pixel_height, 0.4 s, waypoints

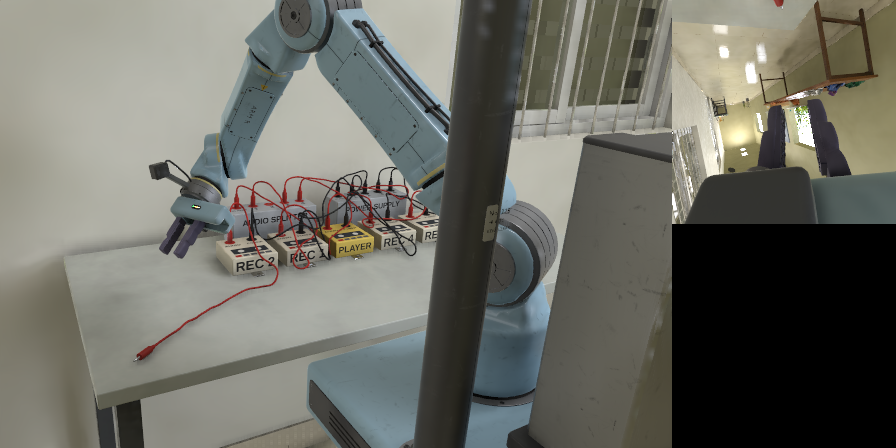R -254 355 855, -37 64 -68, 87 -1 -49, 20. Base. Camera 519, 2 33 94, 100 -5 0

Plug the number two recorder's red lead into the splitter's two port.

R144340018500486500500 B500500500
